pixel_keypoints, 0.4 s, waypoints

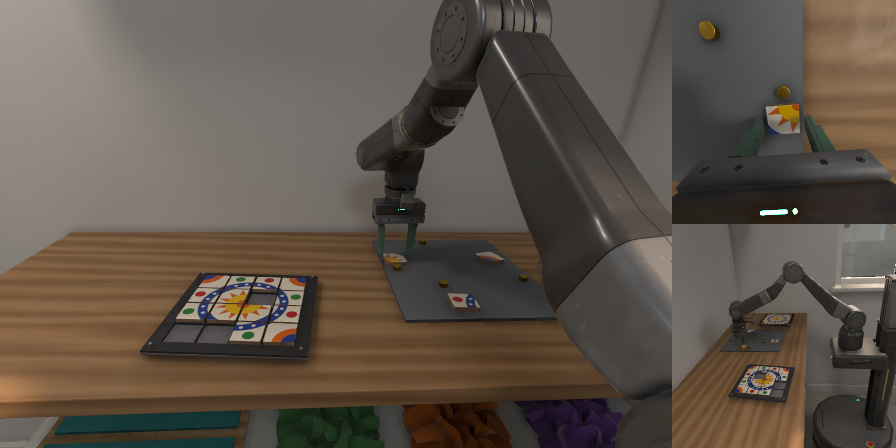R 138 60 865, -2 94 35, -100 1 -10, 57. Base. Camera 387, 3 -94 -34

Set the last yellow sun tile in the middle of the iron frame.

R562471504
